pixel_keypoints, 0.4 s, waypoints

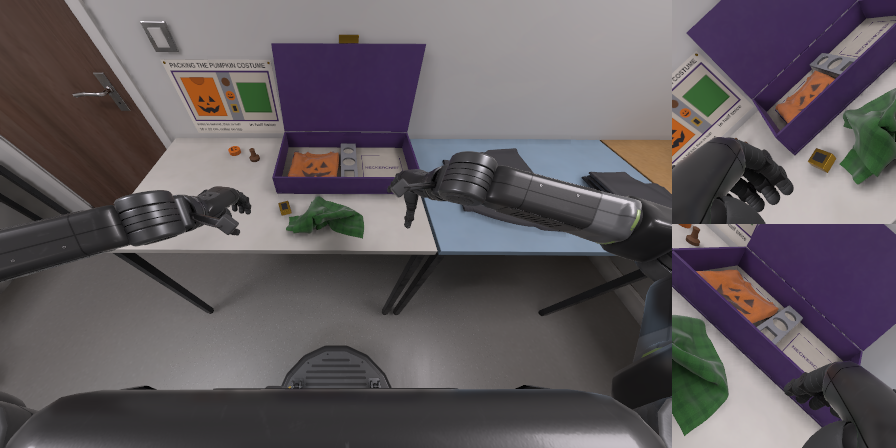R 165 -49 580, -7 55 83, -20 -83 53, 96, tips 15 -12 123, 21 104 125, 4 106 125, -12 106 121, -28 102 104. L -236 -9 554, 3 46 89, -18 88 -45, 44, tips 15 -18 125, 21 -76 125, 4 -76 126, -13 -77 122, -28 -78 109. Base. Head 0 52. Camera 1424, 0 -61 -80

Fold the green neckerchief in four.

R574418515563495515555446510t500508501i500495501m500495500r500493500l500497502 L383446512400508505411472512t500500500i500500500m500500500r500500500l500500500 B500500500 E501500
